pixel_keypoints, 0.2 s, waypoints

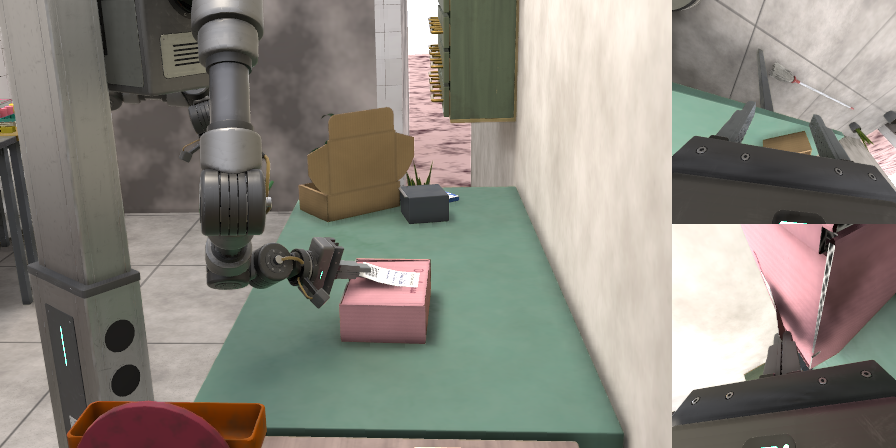R 52 90 1558, 85 7 53, -28 90 33, 0. L -272 -99 2095, 23 80 56, -23 -51 83, 76. Base. Camera 654, -4 -95 -30

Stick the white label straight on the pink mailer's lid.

R473564500528557499523579501
